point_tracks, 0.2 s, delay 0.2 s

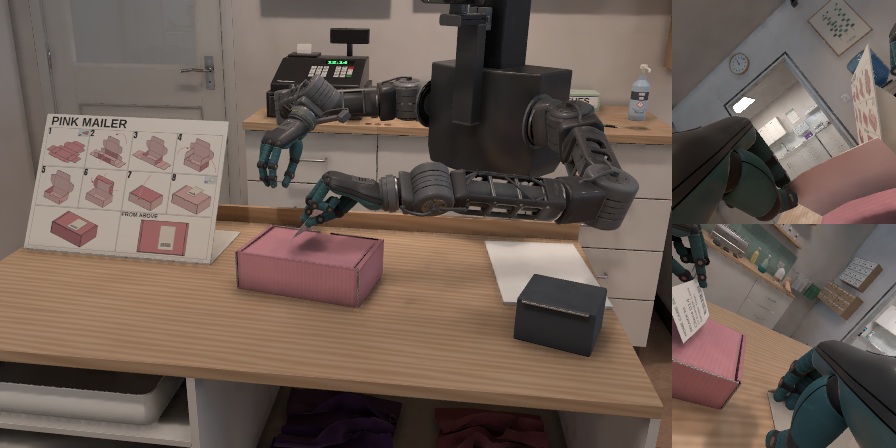R -123 -92 1441, -17 97 14, -61 1 -79, 30, tips 15 24 124, 24 69 125, 6 69 125, -10 40 66. L -49 -10 1196, -72 65 24, 69 69 22, 0, tips 16 -40 124, 17 -51 126, 6 -45 63, -11 -44 55. Base. Camera 547, 0 -94 -34
0: (286.4, 124.2, 1.424)
1: (285.3, 180.6, 1.461)
2: (269.5, 179.7, 1.422)
3: (0.015, 0.024, 0.124)
4: (0.024, 0.069, 0.125)
5: (0.006, 0.069, 0.125)
6: (-0.010, 0.040, 0.066)
10: (356.9, 172.2, 1.167)
11: (311.4, 221.2, 1.198)
12: (303.5, 213.4, 1.194)
13: (0.016, -0.040, 0.124)
14: (0.017, -0.051, 0.126)
15: (0.006, -0.045, 0.063)
16: (-0.011, -0.044, 0.055)
base: (0.000, 0.000, 0.000)

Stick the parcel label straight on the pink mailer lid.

0: (286.6, 124.3, 1.425)
1: (285.5, 180.6, 1.462)
2: (269.7, 179.7, 1.422)
4: (0.023, 0.069, 0.125)
5: (0.006, 0.070, 0.125)
10: (346.6, 168.5, 1.190)
11: (302.6, 215.6, 1.227)
12: (295.0, 207.7, 1.224)
13: (0.018, -0.046, 0.122)
14: (0.019, -0.044, 0.123)
base: (0.017, -0.020, 0.072)
